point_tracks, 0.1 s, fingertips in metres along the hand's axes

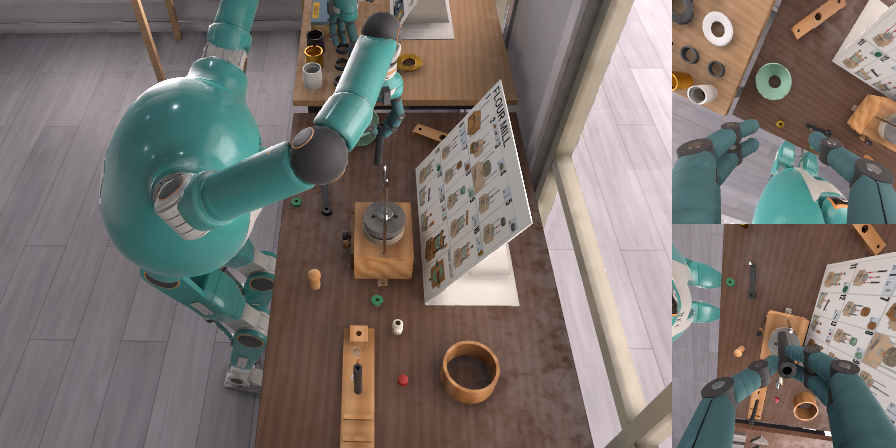R 94 -205 1255, 4 63 78, 97 -20 11, 4, tips 0 -12 144, 12 9 146, -12 10 146. L 24 -443 1462, 4 62 78, 40 71 -58, 54, tips 0 36 145, 12 -35 146, -12 -35 147. Base. Camera 1221, -3 -62 -79
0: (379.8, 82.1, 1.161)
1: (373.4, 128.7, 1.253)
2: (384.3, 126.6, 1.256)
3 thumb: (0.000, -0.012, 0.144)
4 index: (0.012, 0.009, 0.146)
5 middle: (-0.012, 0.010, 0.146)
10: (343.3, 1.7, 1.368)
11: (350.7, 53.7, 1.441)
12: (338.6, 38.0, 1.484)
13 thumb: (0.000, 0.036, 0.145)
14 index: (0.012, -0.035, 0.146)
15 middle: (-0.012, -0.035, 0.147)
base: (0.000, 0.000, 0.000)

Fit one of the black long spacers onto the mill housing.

0: (384.1, 82.1, 1.166)
1: (378.2, 128.3, 1.258)
2: (387.1, 126.6, 1.260)
3 thumb: (0.000, 0.012, 0.131)
4 index: (0.012, -0.009, 0.136)
5 middle: (-0.012, -0.010, 0.136)
10: (343.3, 1.7, 1.368)
11: (350.8, 53.7, 1.440)
12: (338.6, 38.0, 1.484)
13 thumb: (0.000, 0.037, 0.146)
